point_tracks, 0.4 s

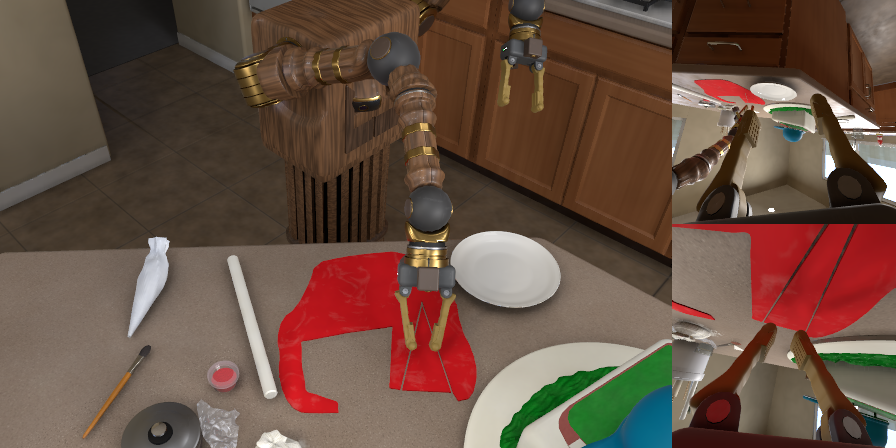R 138 184 1002, -3 100 5, 100 4 -4, 20. L 385 -256 1316, -9 99 -10, 96 11 27, 64. Camera 845, -1 -76 -65
0: (425.2, 264.0, 0.996)
1: (409.5, 338.7, 1.003)
2: (434.9, 339.8, 1.001)
10: (523.1, 44.9, 1.328)
11: (537.2, 103.7, 1.328)
12: (501.8, 97.0, 1.305)

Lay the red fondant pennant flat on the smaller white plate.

0: (426.2, 276.4, 1.004)
1: (410.7, 350.7, 1.008)
2: (435.6, 352.0, 1.006)
10: (523.4, 44.7, 1.329)
11: (537.8, 103.3, 1.328)
12: (502.3, 96.6, 1.305)
